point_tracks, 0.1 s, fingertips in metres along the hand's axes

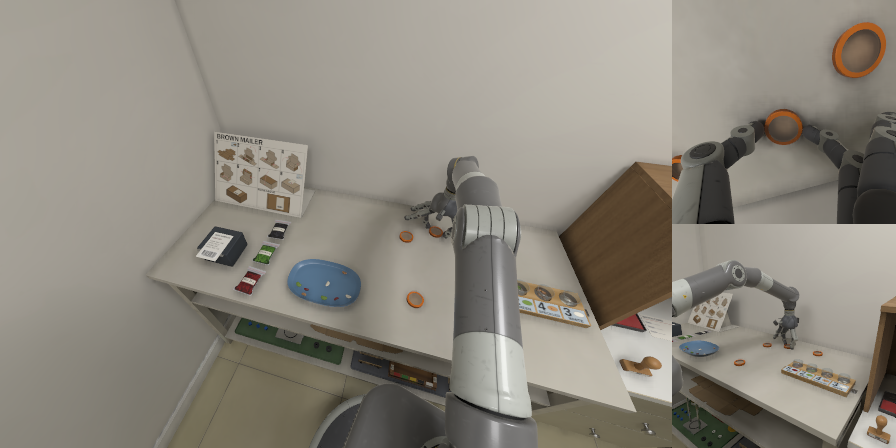R 407 19 995, 0 68 73, -77 -47 44, 52, tips 0 -39 176, 30 120 161, 0 36 178, -30 125 157. Base. Camera 764, 0 -68 -73
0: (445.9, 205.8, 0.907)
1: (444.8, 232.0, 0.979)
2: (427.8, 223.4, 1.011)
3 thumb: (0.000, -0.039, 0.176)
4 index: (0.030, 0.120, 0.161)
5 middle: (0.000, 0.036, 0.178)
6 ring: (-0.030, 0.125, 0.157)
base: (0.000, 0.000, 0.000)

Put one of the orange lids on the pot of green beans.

0: (445.7, 206.2, 0.909)
1: (442.3, 231.3, 0.985)
2: (429.6, 224.8, 1.008)
3 thumb: (0.000, -0.034, 0.176)
4 index: (0.030, 0.125, 0.156)
5 middle: (0.000, 0.031, 0.178)
6 ring: (-0.030, 0.125, 0.156)
base: (0.000, 0.000, 0.001)
